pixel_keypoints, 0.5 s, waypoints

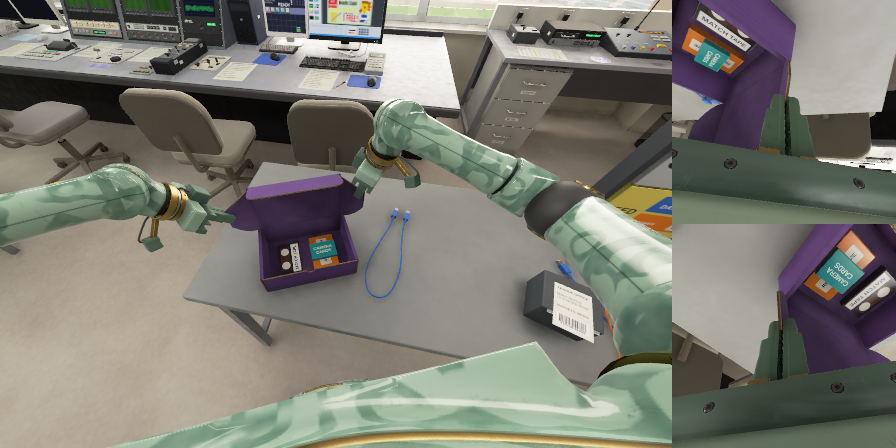R 59 -79 599, -25 47 84, -47 70 -53, 2. L -256 -16 566, 42 17 89, -69 -57 44, 2. Base. Head -11 53. Camera 626, 0 -61 -80

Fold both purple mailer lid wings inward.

R531414466518457477515462487 L357488459395494479401497489 B500500501
